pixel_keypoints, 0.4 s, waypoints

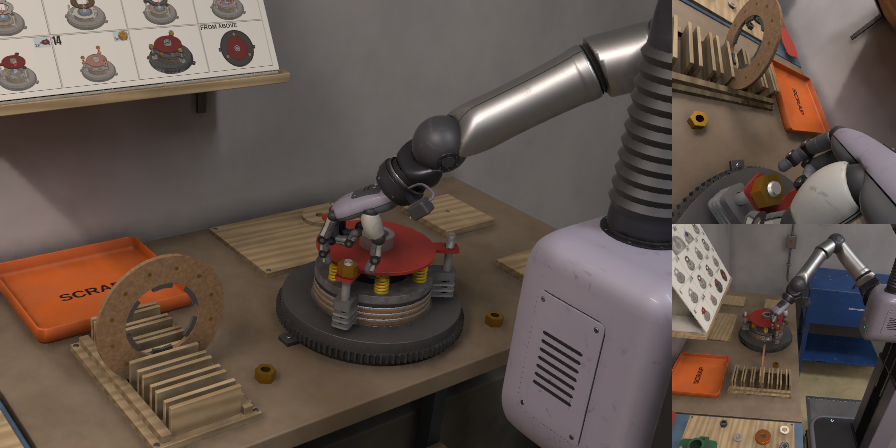R 16 49 1200, -8 90 42, -96 -18 21, 29, tips 13 11 104, 12 68 106, 5 36 62, -8 34 55. Base. Camera 676, 8 -91 -41

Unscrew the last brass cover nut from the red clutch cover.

R507420514518551513481539513t500500500i500500500m500500500r500500500 B500500500
